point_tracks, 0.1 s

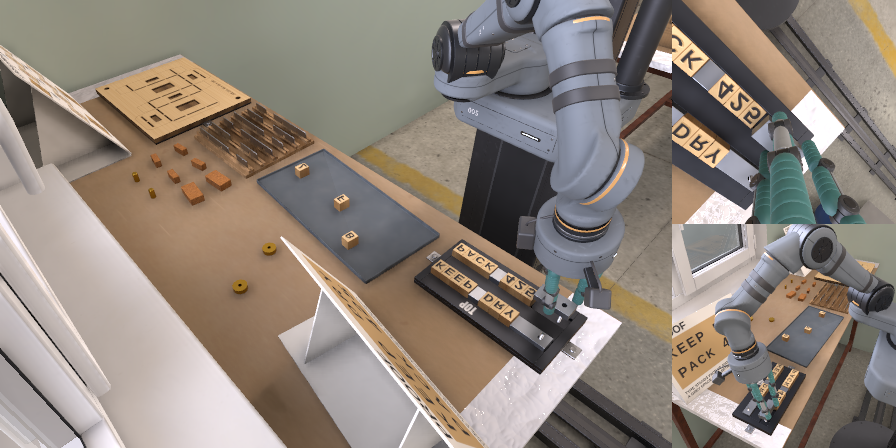R 351 111 759, 23 58 78, 70 -65 27, 38. Base. Camera 1474, -3 -73 -69
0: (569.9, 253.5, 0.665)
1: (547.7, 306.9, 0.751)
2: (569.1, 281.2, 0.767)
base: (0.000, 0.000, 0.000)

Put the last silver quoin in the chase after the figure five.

0: (569.8, 255.5, 0.668)
1: (549.4, 307.0, 0.754)
2: (567.4, 285.4, 0.768)
